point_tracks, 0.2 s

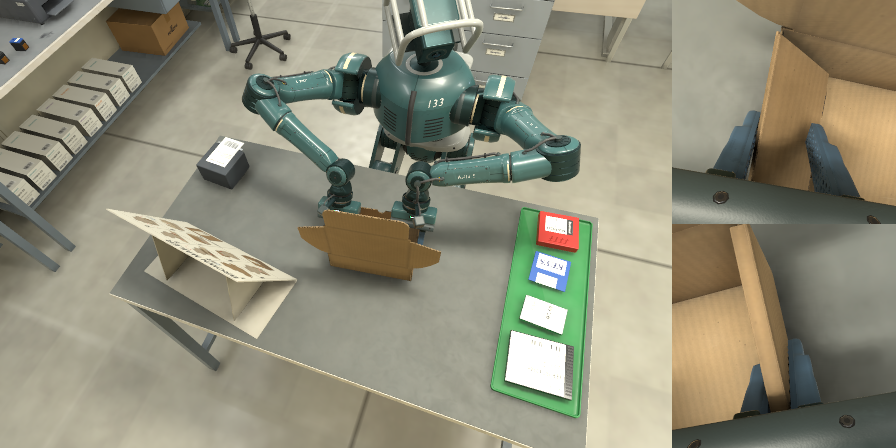R 6 43 1220, -3 85 53, -96 -18 23, 9. L 196 60 1141, -3 84 55, -96 -18 23, 42. Base. Camera 1059, -9 -55 -83
0: (338.6, 201.2, 1.157)
1: (342.0, 238.8, 1.217)
2: (332.1, 236.9, 1.223)
10: (413.9, 207.1, 1.075)
11: (396.6, 243.1, 1.148)
12: (419.4, 247.6, 1.134)
base: (0.000, 0.000, 0.000)

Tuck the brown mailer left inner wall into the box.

0: (340.0, 204.6, 1.168)
1: (342.2, 241.7, 1.227)
2: (333.6, 239.9, 1.233)
10: (414.5, 208.7, 1.082)
11: (398.7, 244.7, 1.154)
12: (417.7, 248.6, 1.142)
